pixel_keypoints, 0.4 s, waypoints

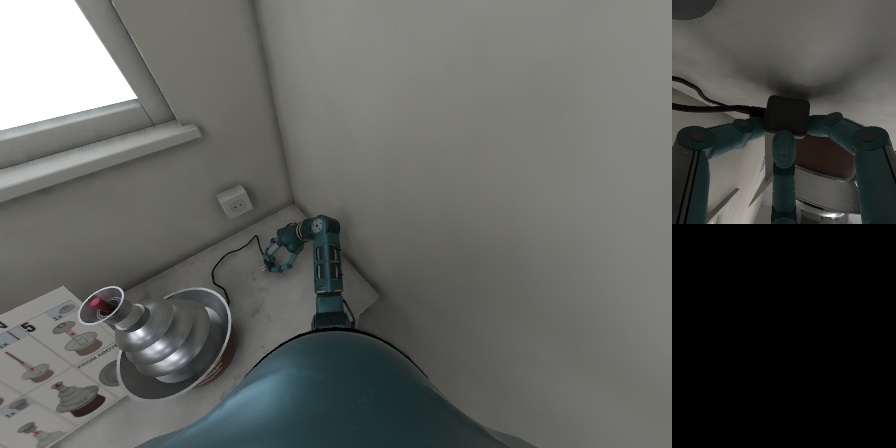R -220 123 723, -72 66 20, 35 60 -72, 30, tips 0 -27 152, 26 15 152, 11 -6 131. Base. Head 0 51. Camera 688, 0 -63 -78

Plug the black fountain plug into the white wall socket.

R454513469426544461427555474t500524489i467482481m490507509 B500500500
